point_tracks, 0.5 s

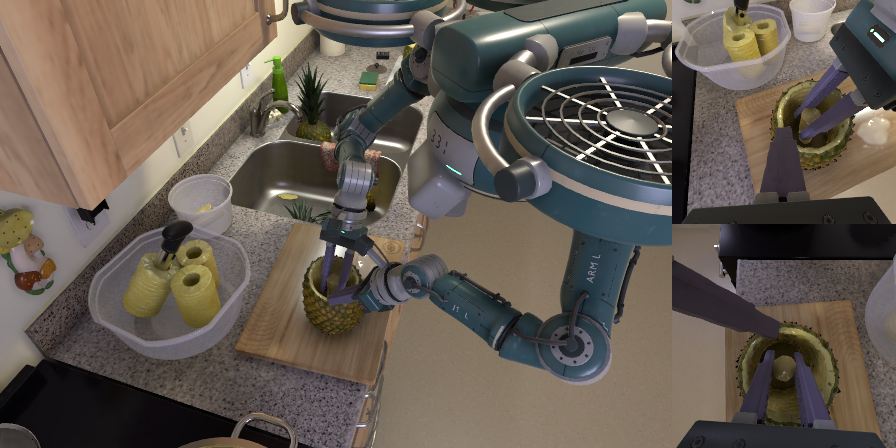R -7 128 945, -19 93 31, -91 -29 31, 24. L -1 140 899, -60 26 76, 53 -58 62, 0. Camera 854, -1 -73 -68
0: (343.0, 231.4, 0.908)
1: (341.6, 291.1, 0.938)
2: (321.4, 283.8, 0.952)
10: (376.4, 286.6, 0.808)
11: (337.2, 293.3, 0.905)
12: (331.5, 300.5, 0.893)

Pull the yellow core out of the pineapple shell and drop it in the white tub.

0: (343.1, 225.4, 0.897)
1: (336.0, 284.0, 0.931)
2: (326.8, 280.7, 0.937)
10: (376.2, 286.5, 0.808)
11: (337.0, 293.2, 0.906)
12: (331.3, 300.5, 0.893)
